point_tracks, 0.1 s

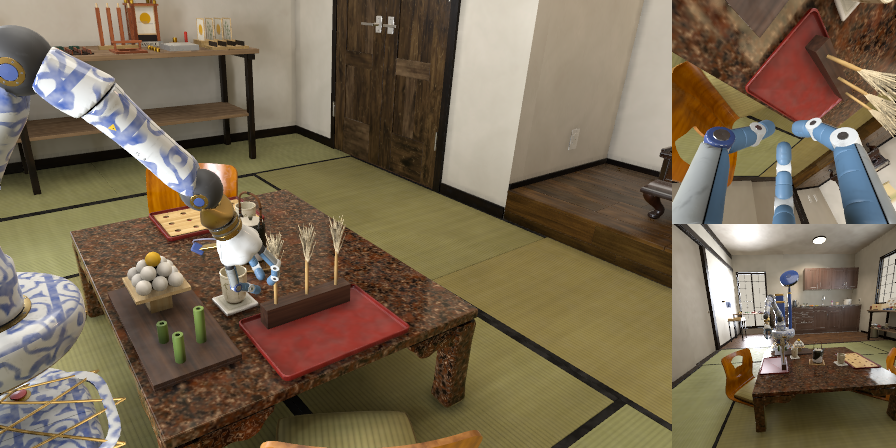R -151 117 1071, 34 70 63, 59 -68 44, 22, tips 0 -20 146, 17 9 145, -15 9 145. Base. Camera 1099, 2 -91 -40
0: (234.8, 239.9, 0.996)
1: (254.7, 287.1, 1.062)
2: (268.0, 272.4, 1.080)
3: (0.000, -0.020, 0.146)
4: (0.017, 0.009, 0.145)
5: (-0.015, 0.009, 0.145)
base: (0.000, 0.000, 0.000)

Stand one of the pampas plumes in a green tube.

0: (232.5, 246.0, 1.043)
1: (251.2, 290.1, 1.112)
2: (265.5, 273.7, 1.132)
3: (0.000, -0.023, 0.146)
4: (0.018, 0.011, 0.147)
5: (-0.019, 0.011, 0.147)
